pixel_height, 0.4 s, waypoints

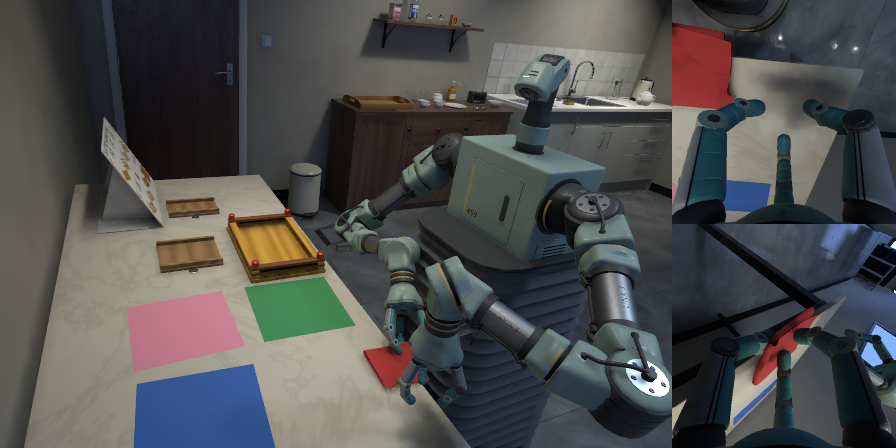R 219 679 804, 2 61 -80, 2 -80 -60, 22, tips 0 -18 146, 18 11 147, -16 9 147. L 224 624 625, 0 100 0, 86 0 -52, 50, tips 0 33 147, 28 -17 147, -28 -16 147. Base. Camera 693, 4 43 90, 100 -9 0

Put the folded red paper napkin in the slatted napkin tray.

R404347015500500500484t500508500i493496500m508495500 L425390070500500500501t500500500i500500500m500500500 B500500500
